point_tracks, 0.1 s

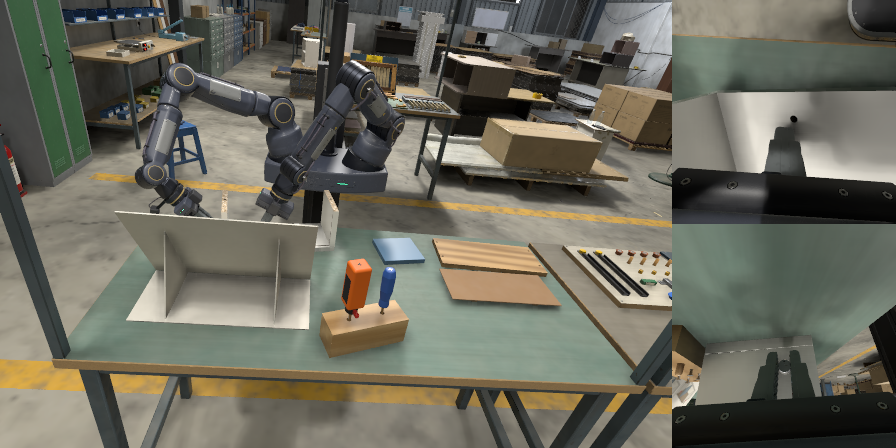R -388 -3 1207, 61 60 52, -22 -50 83, 12. L -240 13 1246, -51 79 34, 86 44 27, 0. Base. Camera 682, 11 -86 -49
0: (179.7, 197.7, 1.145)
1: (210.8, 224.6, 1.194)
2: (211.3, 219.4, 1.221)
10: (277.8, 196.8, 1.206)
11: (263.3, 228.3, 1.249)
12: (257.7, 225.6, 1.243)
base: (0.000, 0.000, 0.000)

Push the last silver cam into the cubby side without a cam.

0: (181.5, 199.1, 1.148)
1: (212.5, 224.9, 1.203)
2: (212.8, 221.7, 1.219)
10: (277.7, 199.8, 1.211)
11: (263.4, 231.1, 1.255)
12: (257.8, 228.4, 1.249)
